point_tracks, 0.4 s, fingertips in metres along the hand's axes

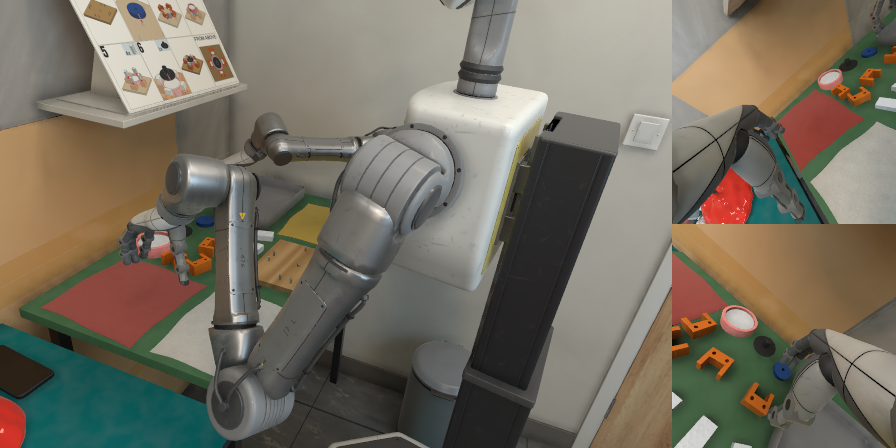R -294 -75 1336, -8 88 46, -97 -18 16, 69, tips 12 9 134, 26 94 135, 6 95 135, -11 43 71. L -320 76 875, -10 88 46, 86 30 -40, 104, tips 9 10 133, 25 -112 135, 6 -113 135, -11 -113 131. Base. Camera 696, 10 -88 -46
0: (229.9, 156.1, 1.281)
1: (245.5, 199.2, 1.329)
2: (216.0, 193.9, 1.343)
3 thumb: (0.012, 0.009, 0.134)
4 index: (0.026, 0.094, 0.135)
5 middle: (0.006, 0.095, 0.135)
6 ring: (-0.011, 0.043, 0.071)
10: (156.9, 205.7, 0.820)
11: (186.4, 275.8, 0.850)
12: (138.5, 253.2, 0.900)
13 thumb: (0.009, 0.010, 0.133)
14 index: (0.025, -0.112, 0.135)
15 middle: (0.006, -0.113, 0.135)
16 ring: (-0.011, -0.113, 0.131)
base: (0.000, 0.000, 0.000)

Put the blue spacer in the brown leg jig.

0: (211.4, 164.5, 1.334)
1: (227.5, 205.4, 1.385)
2: (197.2, 200.6, 1.393)
3 thumb: (0.011, 0.006, 0.134)
4 index: (0.026, 0.095, 0.135)
6 ring: (-0.010, 0.043, 0.071)
10: (156.9, 205.7, 0.820)
11: (186.4, 275.8, 0.850)
12: (138.5, 253.1, 0.900)
